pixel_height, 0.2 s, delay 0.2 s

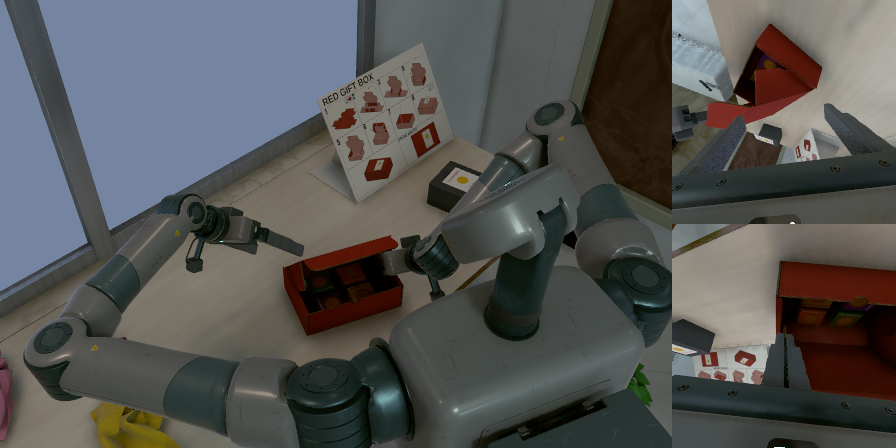R 121 1107 1071, -26 70 66, -94 -5 -32, 2. L -132 1035 1031, 58 72 37, -79 41 45, 122. Base. Camera 1233, 0 68 73, 100 0 0

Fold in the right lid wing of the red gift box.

R390258125500500500498 L296229198491546476500 B500500500
